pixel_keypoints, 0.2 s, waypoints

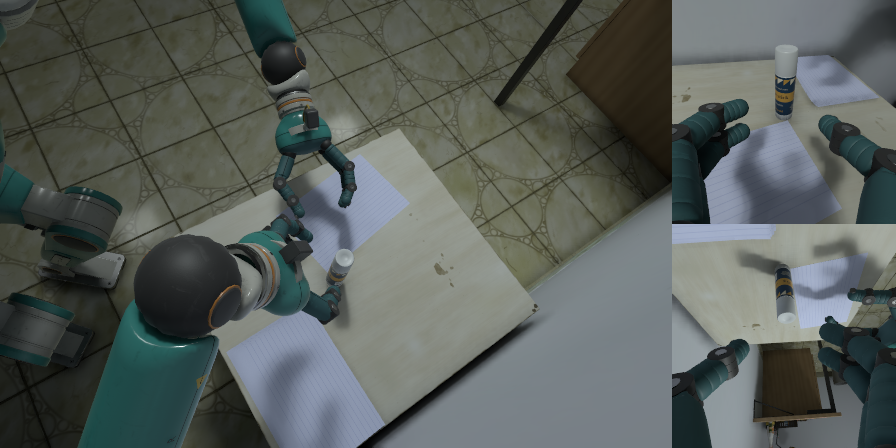R -27 53 525, 33 4 94, -56 -80 23, 59, tips 0 -39 145, 12 38 146, -12 38 146. L -23 -34 684, 27 96 -5, -94 25 -24, 59, tips 0 39 146, 12 -38 146, -12 -38 146. Camera 697, 14 -40 -91

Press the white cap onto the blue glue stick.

R432573502496605500459522502t500500500i500500500m500501500 L465360500459475499509457501t500501500i500500500m500500500
